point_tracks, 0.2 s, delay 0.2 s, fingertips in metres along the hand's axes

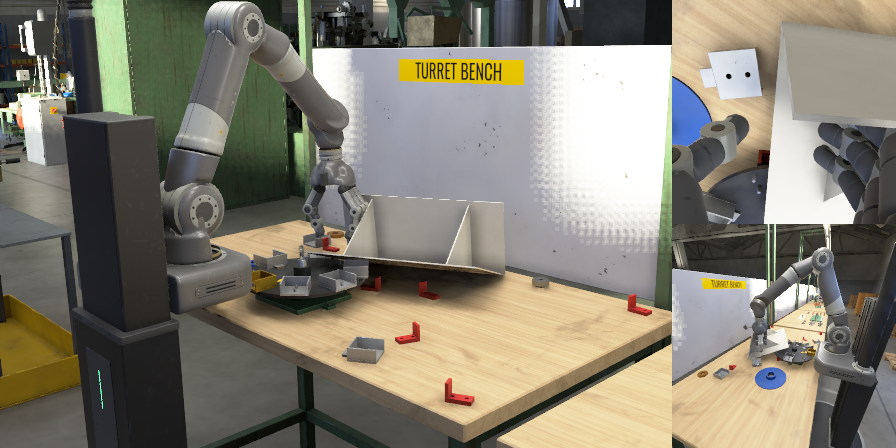R 1 11 2032, 7 98 20, 93 0 -36, 66, tips 0 -46 176, 30 43 178, 0 43 178, -30 43 178. Base. Camera 1450, -3 -97 -23
0: (331.8, 180.8, 2.008)
1: (319.7, 227.3, 2.048)
2: (351.2, 227.4, 2.017)
3 thumb: (0.000, -0.046, 0.176)
4 index: (0.030, 0.043, 0.178)
5 middle: (0.000, 0.043, 0.178)
6 ring: (-0.030, 0.043, 0.178)
base: (0.000, 0.000, 0.000)

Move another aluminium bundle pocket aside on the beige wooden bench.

0: (350.9, 188.6, 2.062)
1: (338.3, 232.0, 2.112)
2: (366.5, 235.3, 2.067)
4 index: (0.030, 0.044, 0.178)
